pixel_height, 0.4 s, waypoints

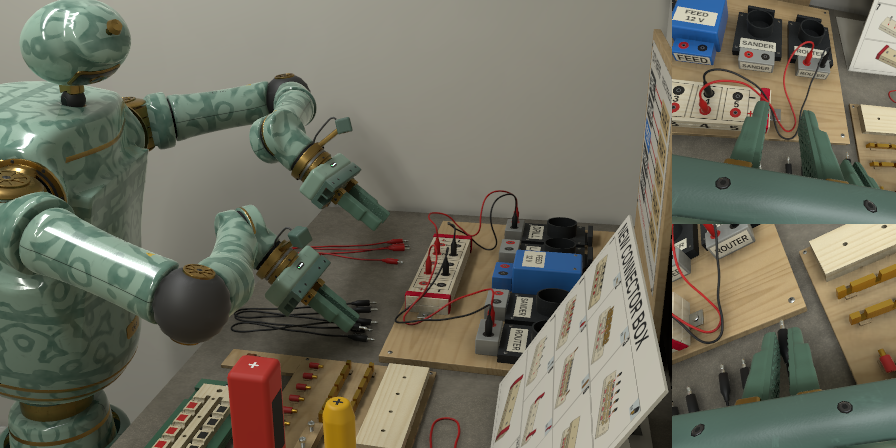R -1 574 1142, 76 61 -24, -38 12 -92, 9. L 51 453 1258, 75 58 -32, -40 0 -92, 28. Base. Camera 625, -1 34 94, 100 3 0

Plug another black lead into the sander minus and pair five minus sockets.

R339303084552525500491 L376218171 B500500500
